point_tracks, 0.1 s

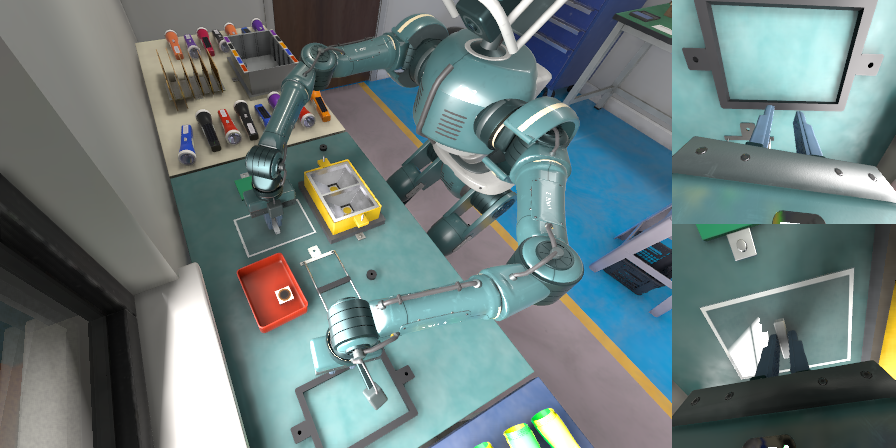R -160 -4 828, -6 59 81, 90 -33 30, 14. L 11 266 606, -5 60 79, -97 17 -19, 29. Base. Camera 690, 5 -60 -80
0: (268.1, 190.3, 0.732)
1: (266.9, 223.6, 0.823)
2: (279.3, 219.3, 0.834)
10: (345.8, 344.0, 0.510)
11: (328.3, 366.5, 0.601)
12: (353.0, 360.1, 0.610)
base: (0.000, 0.000, 0.000)

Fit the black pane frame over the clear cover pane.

0: (268.2, 190.2, 0.732)
1: (268.1, 223.1, 0.824)
2: (278.3, 219.6, 0.833)
